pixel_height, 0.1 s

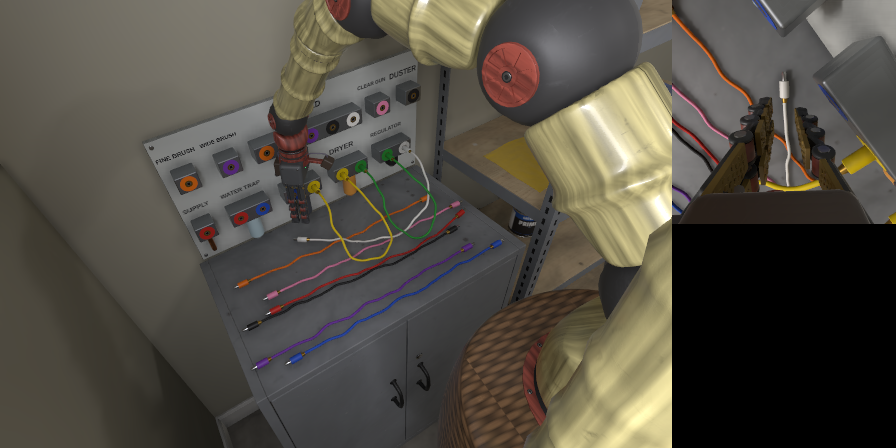R -168 668 767, -7 100 2, 13 -1 99, 23. Base. Camera 781, -8 68 73, 99 11 0

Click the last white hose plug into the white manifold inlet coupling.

R303221077501501500500 B500500500
